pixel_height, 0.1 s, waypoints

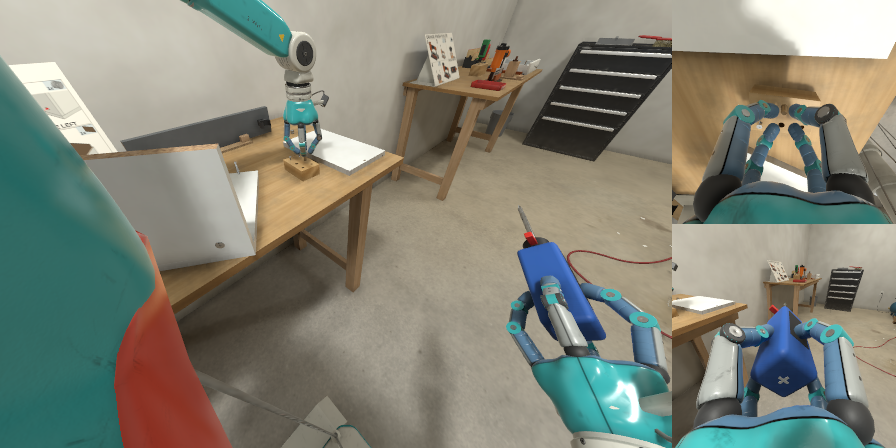R 252 232 132, 30 -3 95, 69 70 -20, 34, tips 0 -23 122, 24 0 122, 0 25 122, -24 0 122. L -88 261 595, -1 100 1, 100 1 8, 20, tips 0 17 123, 17 0 123, 0 -16 123, -16 0 123. Base. Head 45 42. Camera 324, 0 67 74, 100 0 0

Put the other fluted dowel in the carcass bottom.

R558297093499500500486t500535473i453506455m499450450r548505449 L304156043500500500501t500500500i500500500m500499500r500500500 B499500500 E498500
